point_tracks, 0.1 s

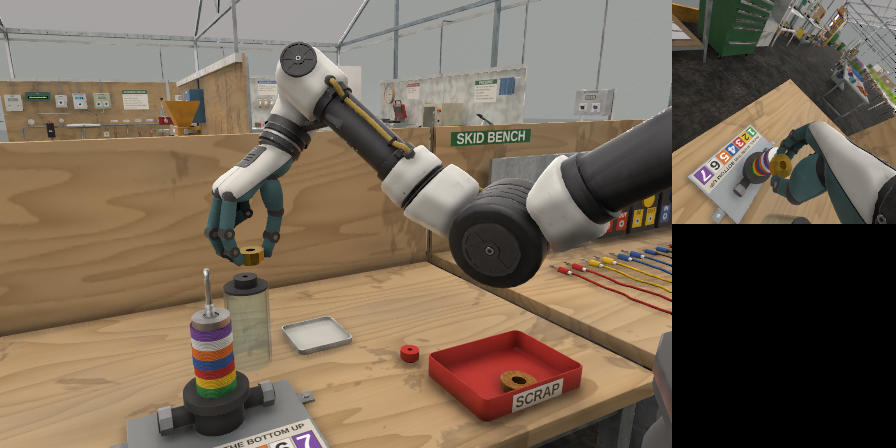R -111 35 606, 2 97 24, -81 15 -56, 27, tips 15 27 124, 24 69 125, 6 69 125, -10 43 55, -22 42 50. Base. Camera 413, -1 -97 -24
0: (245.0, 158.0, 0.577)
1: (267.0, 246.3, 0.619)
2: (234.1, 253.0, 0.592)
3: (0.015, 0.027, 0.124)
4: (0.024, 0.069, 0.125)
5: (0.006, 0.069, 0.125)
6: (-0.010, 0.043, 0.055)
7: (-0.022, 0.042, 0.050)
base: (0.000, 0.000, 0.000)

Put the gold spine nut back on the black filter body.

0: (212.4, 144.0, 0.564)
1: (230.9, 235.5, 0.605)
2: (208.1, 240.5, 0.583)
3: (0.016, 0.042, 0.120)
4: (0.022, 0.061, 0.123)
5: (0.006, 0.060, 0.122)
7: (-0.021, 0.041, 0.051)
